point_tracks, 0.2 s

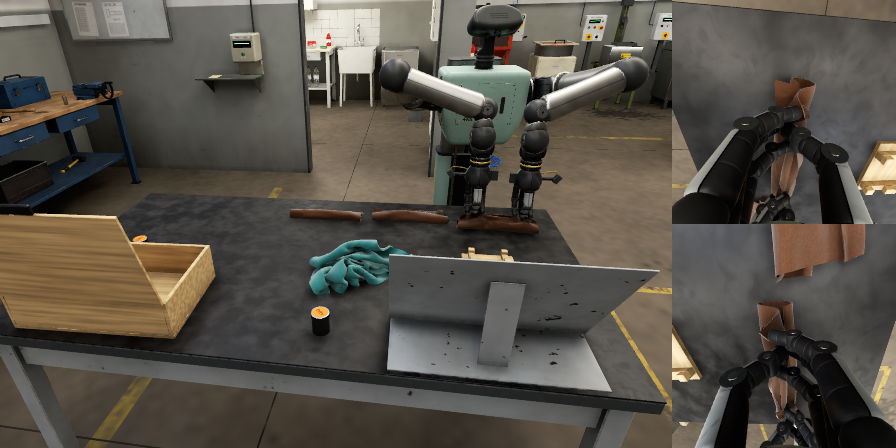R 445 -47 1372, 2 92 39, 20 -39 90, 0, tips 0 -4 143, 23 -7 142, 0 11 149, -23 -9 142. L 589 -33 1351, 2 92 40, -19 40 -90, 0, tips 0 6 144, 23 10 141, 0 -10 149, -23 6 143. Base. Camera 666, -3 -89 -46
0: (477.6, 172.3, 1.325)
1: (473.9, 209.6, 1.363)
2: (473.3, 207.3, 1.381)
3: (0.000, -0.004, 0.143)
4: (0.023, -0.007, 0.142)
5: (0.000, 0.011, 0.149)
6: (-0.023, -0.009, 0.142)
10: (527.6, 176.1, 1.303)
11: (522.0, 213.7, 1.342)
12: (520.7, 211.4, 1.360)
13: (0.000, 0.006, 0.144)
14: (0.023, 0.010, 0.141)
15: (0.000, -0.010, 0.149)
16: (-0.023, 0.006, 0.143)
base: (0.000, 0.000, 0.000)

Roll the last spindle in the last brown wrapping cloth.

0: (476.5, 172.6, 1.343)
1: (473.1, 209.5, 1.379)
2: (472.5, 207.3, 1.398)
3: (0.000, 0.011, 0.134)
5: (0.000, -0.010, 0.141)
6: (-0.023, -0.010, 0.142)
10: (526.6, 176.7, 1.319)
11: (521.2, 214.0, 1.357)
12: (519.9, 211.8, 1.375)
13: (0.000, -0.013, 0.133)
15: (0.000, 0.010, 0.141)
16: (-0.023, 0.009, 0.141)
